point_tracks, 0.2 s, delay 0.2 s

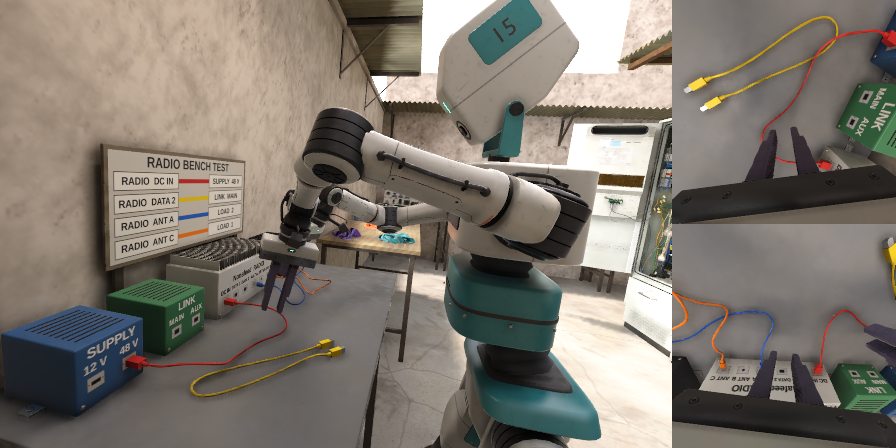R -146 136 970, -50 86 11, -23 0 -97, 27. L -151 194 795, -30 93 20, -92 -23 -33, 26. Base. Camera 397, 8 -99 -14
0: (304.7, 234.4, 0.956)
1: (287.7, 268.6, 0.993)
2: (281.6, 270.8, 0.947)
10: (285.3, 258.3, 0.771)
11: (262.3, 302.7, 0.788)
12: (281.0, 305.5, 0.803)
base: (0.000, 0.000, 0.000)

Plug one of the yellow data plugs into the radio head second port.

0: (322.7, 238.0, 0.960)
1: (300.1, 274.1, 0.957)
2: (295.5, 270.3, 0.914)
10: (314.0, 260.3, 0.764)
11: (297.2, 305.6, 0.793)
12: (314.3, 311.7, 0.777)
